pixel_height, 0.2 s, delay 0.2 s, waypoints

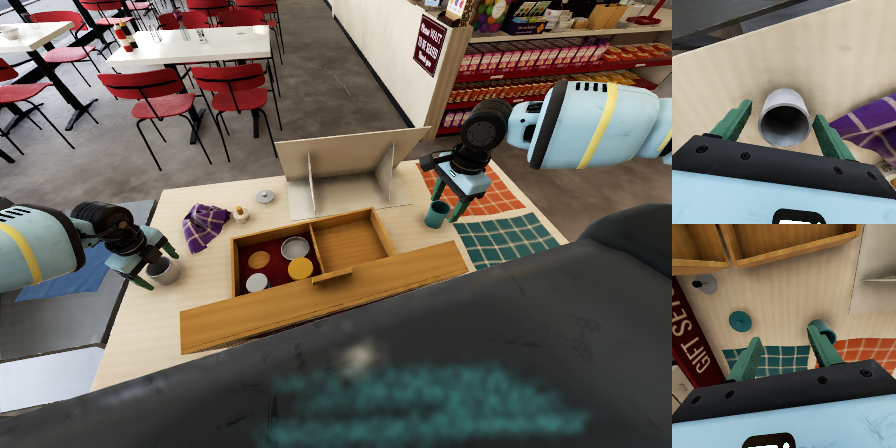R 261 436 400, -1 100 -1, -31 1 95, 63. L -463 584 308, -1 100 0, 29 0 96, 86. Base. Head -17 52. Camera 621, 0 78 62, 100 0 0

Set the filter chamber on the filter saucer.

R443205185 L160269037501501499455 B501499500 E495499
